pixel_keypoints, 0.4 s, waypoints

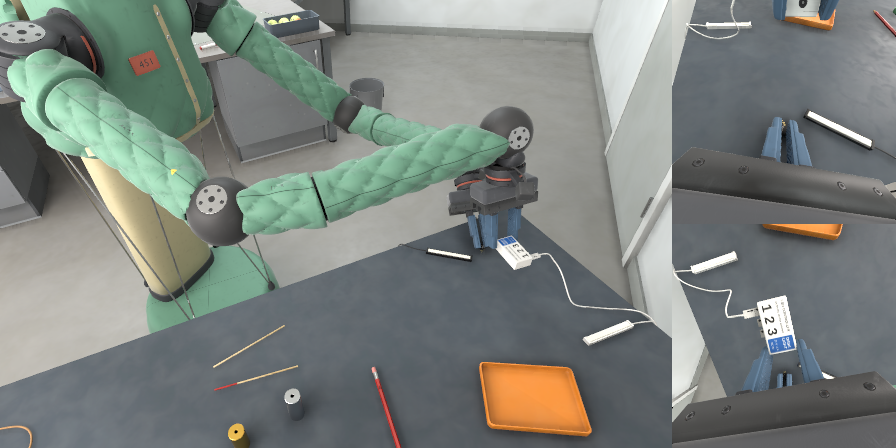R 321 28 820, 15 89 44, -95 25 -18, 34. L 325 41 950, 13 98 -17, -98 14 11, 9. Camera 1471, -7 -75 -65

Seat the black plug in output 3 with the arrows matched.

R666434500674516499654524501 L639449502636527502652526504
